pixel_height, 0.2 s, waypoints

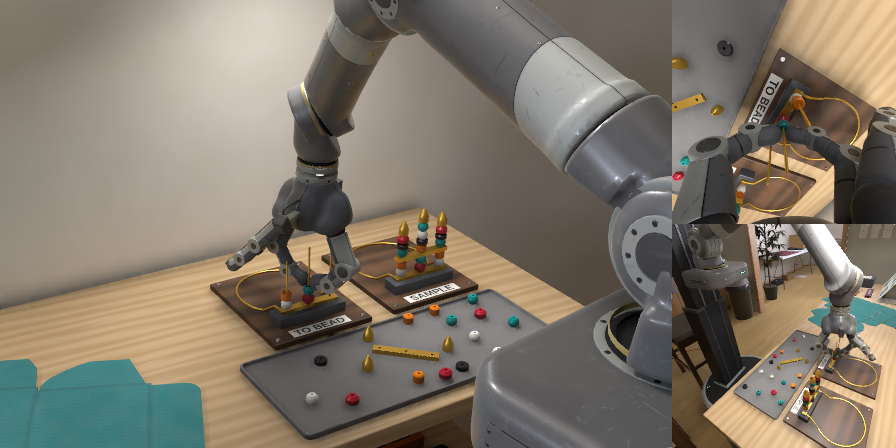R -19 718 1330, -4 100 3, -85 -5 52, 4, tips 0 -15 158, 30 118 163, 0 12 160, -30 120 161. Camera 782, 1 42 91, 100 -3 0

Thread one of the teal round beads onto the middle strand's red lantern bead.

R308284062500500500498t500500499i500500499m500497498r500495504
